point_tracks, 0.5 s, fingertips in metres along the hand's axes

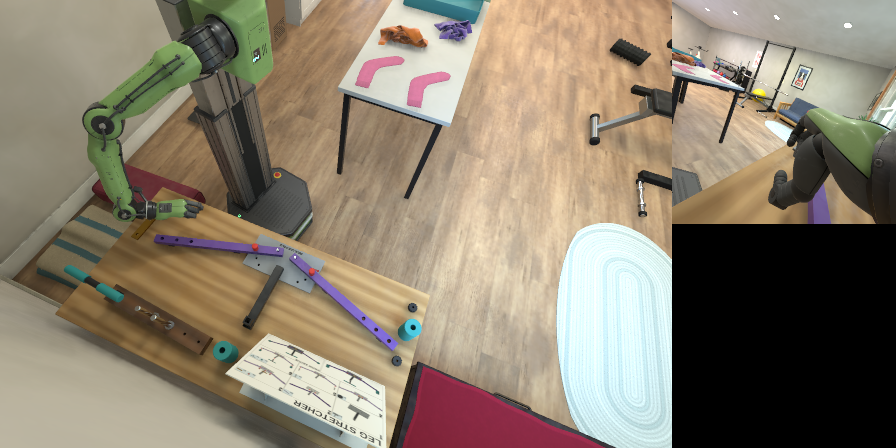R -524 -46 1182, 39 20 90, 91 -21 -34, 26, tips 17 19 106, 16 75 108, 6 44 74, -10 40 66. Base. Camera 1139, 5 -48 -88
0: (167.4, 202.4, 1.074)
1: (190.5, 212.2, 1.190)
2: (199.8, 209.4, 1.174)
3 thumb: (0.017, 0.019, 0.106)
4 index: (0.016, 0.075, 0.108)
5 middle: (0.006, 0.044, 0.074)
6 ring: (-0.010, 0.040, 0.066)
base: (0.000, 0.000, 0.000)

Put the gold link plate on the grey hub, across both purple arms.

0: (158.7, 203.7, 1.078)
1: (180.6, 213.6, 1.195)
2: (190.4, 212.1, 1.181)
